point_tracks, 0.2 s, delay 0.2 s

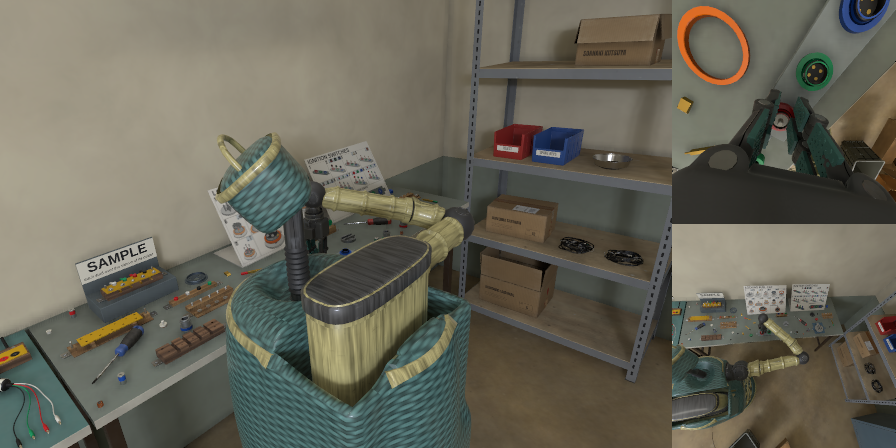R -62 118 1500, 6 92 39, 89 13 -43, 21. Base. Camera 735, -6 -92 -39
0: (314.2, 225.3, 1.453)
1: (311.6, 256.5, 1.508)
2: (322.0, 258.4, 1.491)
base: (0.000, 0.000, 0.000)

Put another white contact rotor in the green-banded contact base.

0: (306.6, 214.1, 1.425)
1: (303.8, 246.3, 1.481)
2: (315.3, 248.3, 1.461)
